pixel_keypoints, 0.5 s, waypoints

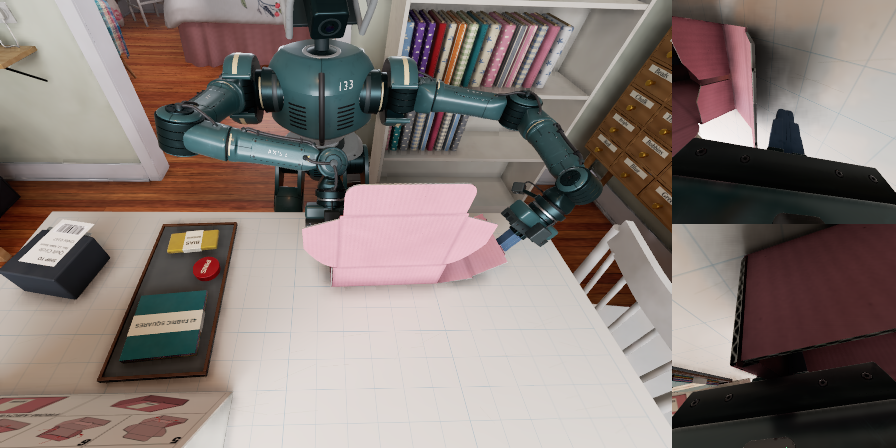R -10 74 688, 0 97 24, 100 -1 4, 10. L 365 63 712, -58 67 47, 81 44 39, 0. Base. Camera 584, 3 -68 -74

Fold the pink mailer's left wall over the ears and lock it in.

R495472511489550508499549507 L694465458659532475640517455 B500500500
